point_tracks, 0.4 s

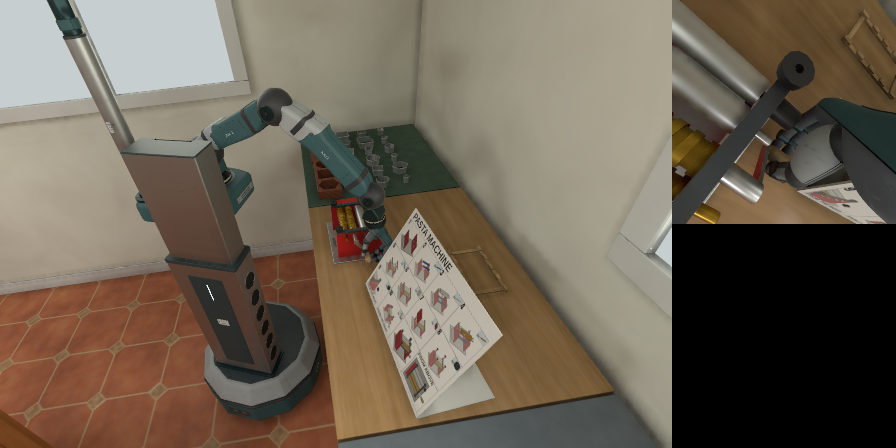R 106 103 1175, -46 74 49, 88 34 32, 14, tips 15 31 124, 24 60 126, 6 62 125. Base. Camera 865, -8 -78 -62
0: (387.2, 227.5, 1.116)
1: (363.0, 252.9, 1.169)
2: (372.1, 256.2, 1.180)
3: (0.015, 0.031, 0.124)
4: (0.024, 0.060, 0.126)
5: (0.006, 0.062, 0.125)
base: (0.000, 0.000, 0.000)

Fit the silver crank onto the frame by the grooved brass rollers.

0: (384.1, 233.4, 1.117)
1: (358.9, 256.0, 1.175)
2: (363.8, 258.4, 1.182)
3: (0.017, 0.041, 0.122)
4: (0.023, 0.054, 0.124)
5: (0.006, 0.055, 0.123)
base: (0.000, 0.000, -0.001)
